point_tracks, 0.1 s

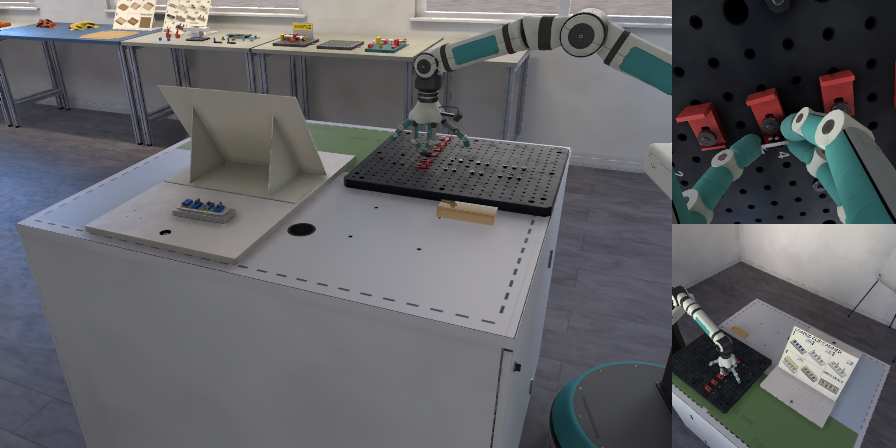R 267 -219 1735, 3 89 46, -100 1 5, 148, tips 0 -118 127, 10 -3 146, 6 8 146, -69 95 129, -23 -7 147. Base. Camera 624, -4 -89 -45
0: (426.6, 109.3, 1.680)
1: (453.7, 148.4, 1.730)
2: (396.6, 149.4, 1.740)
3: (0.000, -0.118, 0.127)
4: (0.010, -0.003, 0.146)
5: (0.006, 0.008, 0.146)
6: (-0.069, 0.095, 0.129)
7: (-0.023, -0.007, 0.147)
base: (0.000, 0.000, 0.000)

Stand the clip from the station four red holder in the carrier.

0: (426.7, 108.7, 1.679)
1: (453.5, 147.9, 1.729)
2: (397.1, 148.9, 1.738)
4: (0.008, -0.002, 0.146)
5: (0.005, 0.005, 0.145)
7: (-0.019, -0.008, 0.144)
